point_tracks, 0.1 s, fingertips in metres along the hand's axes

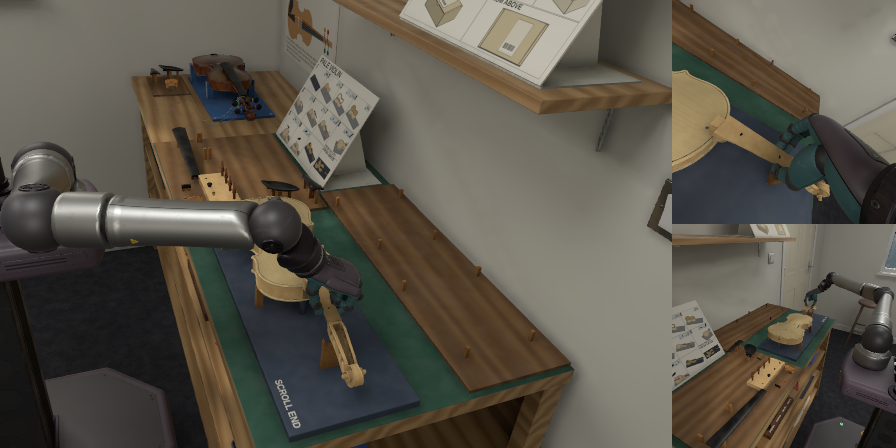R -9 145 1016, -11 79 60, 94 -12 33, 20, tips 15 27 124, 24 62 125, 6 63 126, -10 43 56, -22 42 51. Base. Camera 775, 8 -85 -52
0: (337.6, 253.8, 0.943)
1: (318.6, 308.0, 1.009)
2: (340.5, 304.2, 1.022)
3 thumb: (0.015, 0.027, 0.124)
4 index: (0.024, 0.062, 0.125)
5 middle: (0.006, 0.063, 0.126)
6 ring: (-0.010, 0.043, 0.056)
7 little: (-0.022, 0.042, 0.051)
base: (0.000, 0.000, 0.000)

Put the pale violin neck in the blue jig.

0: (337.8, 256.8, 0.944)
1: (322.2, 308.7, 1.014)
2: (336.0, 306.3, 1.023)
3 thumb: (0.017, 0.047, 0.117)
4 index: (0.022, 0.052, 0.122)
5 middle: (0.006, 0.054, 0.122)
6 ring: (-0.011, 0.042, 0.056)
7 little: (-0.021, 0.041, 0.051)
